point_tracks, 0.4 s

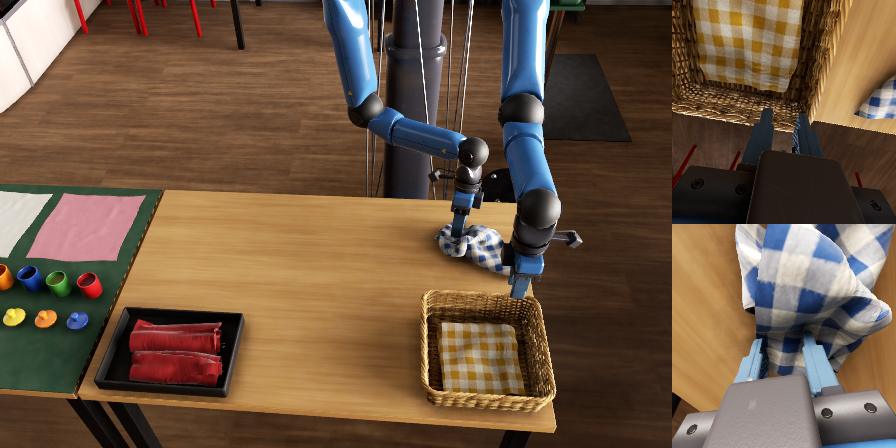R 326 11 1559, -5 84 55, -34 50 -80, 39. L 380 132 1230, 3 72 69, 10 -69 71, 25. Base. Camera 1156, -3 -70 -72
0: (464.8, 188.1, 1.493)
1: (459.2, 221.7, 1.582)
2: (455.4, 233.0, 1.535)
10: (527.2, 246.2, 1.146)
11: (514.6, 277.6, 1.246)
12: (517.2, 294.0, 1.214)
base: (0.000, 0.000, 0.000)

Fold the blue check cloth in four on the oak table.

0: (465.3, 188.1, 1.499)
1: (459.1, 222.4, 1.585)
2: (455.9, 232.0, 1.545)
10: (527.3, 246.4, 1.146)
11: (514.7, 277.8, 1.246)
12: (517.3, 294.1, 1.214)
